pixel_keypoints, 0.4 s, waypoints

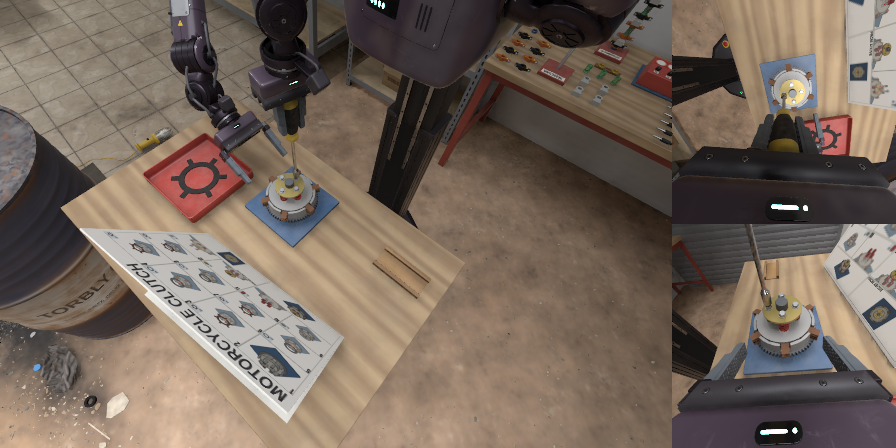R -178 -148 756, 61 75 24, -65 65 -38, 110. L -87 -193 585, -5 47 88, -82 48 -30, 29. Base. Camera 1539, 4 -47 -88

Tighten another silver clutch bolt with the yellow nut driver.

R395351500447389500409434500 L449264503455355507455344498 B500500500
